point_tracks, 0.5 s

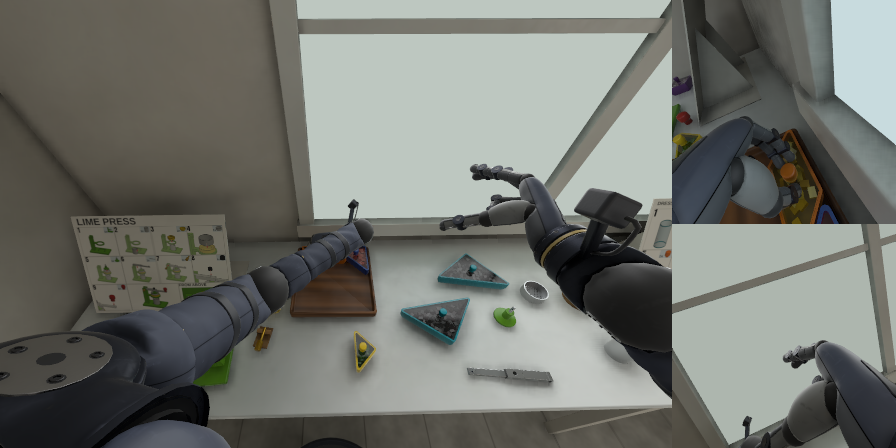R 203 -42 400, -60 -13 79, 59 -74 33, 96, tips 15 -12 123, 24 105 124, 6 106 125, -10 40 67, -21 39 60. L -44 86 876, -4 43 90, 100 6 2, 26, tips 15 -25 125, 24 -65 126, 6 -65 125, -10 -42 57, -22 -41 52. Base. Camera 1594, 0 -72 -69
0: (562.9, 201.5, 0.306)
1: (447.2, 223.5, 0.381)
2: (478.3, 171.8, 0.419)
3: (0.015, -0.012, 0.123)
4: (0.024, 0.105, 0.124)
5: (0.006, 0.106, 0.125)
6: (-0.010, 0.040, 0.067)
7: (-0.021, 0.039, 0.060)
10: (322.0, 234.2, 0.768)
11: (328.7, 248.2, 0.876)
12: (315.6, 247.5, 0.875)
13: (0.015, -0.025, 0.125)
14: (0.024, -0.065, 0.126)
15: (0.006, -0.065, 0.125)
16: (-0.010, -0.042, 0.057)
17: (-0.022, -0.041, 0.052)
base: (0.000, 0.000, 0.000)

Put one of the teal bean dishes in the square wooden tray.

0: (563.0, 201.5, 0.306)
1: (447.2, 223.5, 0.381)
2: (478.3, 171.8, 0.419)
4: (0.023, 0.106, 0.124)
7: (-0.022, 0.039, 0.059)
10: (322.3, 232.0, 0.760)
11: (330.3, 246.5, 0.868)
12: (314.3, 245.6, 0.867)
13: (0.015, -0.022, 0.125)
14: (0.023, -0.072, 0.126)
15: (0.006, -0.071, 0.125)
16: (-0.010, -0.041, 0.064)
17: (-0.022, -0.040, 0.058)
